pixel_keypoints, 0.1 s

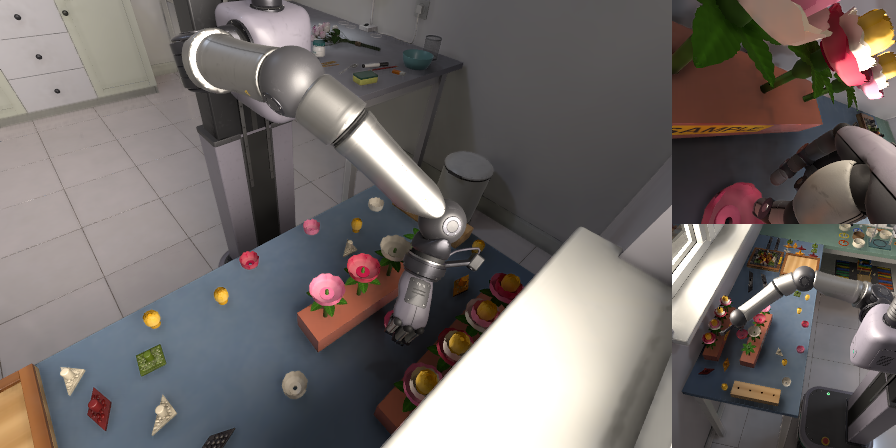R 108 182 558, -22 66 72, -25 67 -70, 7, tips 12 25 105, 13 53 105, 6 37 62, -8 34 55. Base. Camera 549, 6 -71 -70

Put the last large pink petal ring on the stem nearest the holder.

R593604500t500500500i500500500m500500500r500500499
